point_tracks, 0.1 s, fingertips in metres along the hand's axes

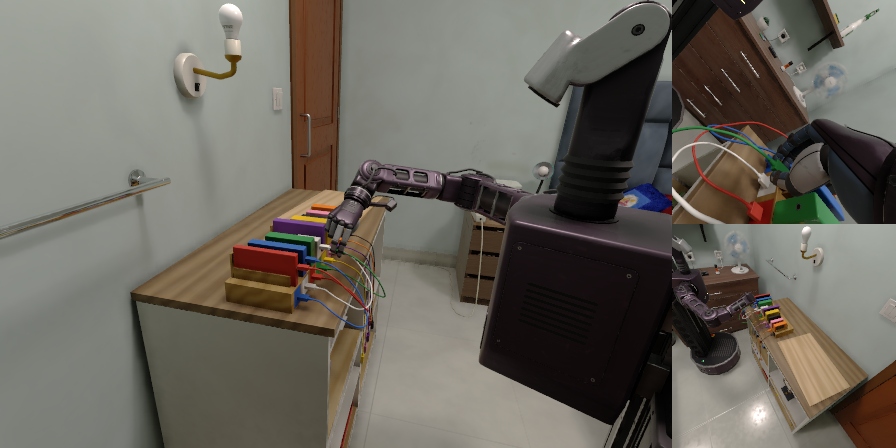R 6 60 793, -34 92 19, -28 10 -95, 8, tips 12 29 104, 20 49 105, 5 49 105, -9 36 47, -18 35 43. Base. Camera 1214, 3 -94 -34
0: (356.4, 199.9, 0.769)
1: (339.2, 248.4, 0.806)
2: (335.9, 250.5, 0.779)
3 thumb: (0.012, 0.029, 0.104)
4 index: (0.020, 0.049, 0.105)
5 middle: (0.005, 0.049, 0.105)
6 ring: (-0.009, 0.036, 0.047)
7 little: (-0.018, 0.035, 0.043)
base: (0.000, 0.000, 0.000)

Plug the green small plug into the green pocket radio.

0: (347.6, 199.2, 0.768)
1: (335.7, 247.9, 0.811)
2: (333.2, 250.3, 0.792)
3 thumb: (0.014, 0.045, 0.098)
4 index: (0.018, 0.039, 0.101)
5 middle: (0.005, 0.041, 0.102)
6 ring: (-0.009, 0.035, 0.047)
7 little: (-0.018, 0.036, 0.043)
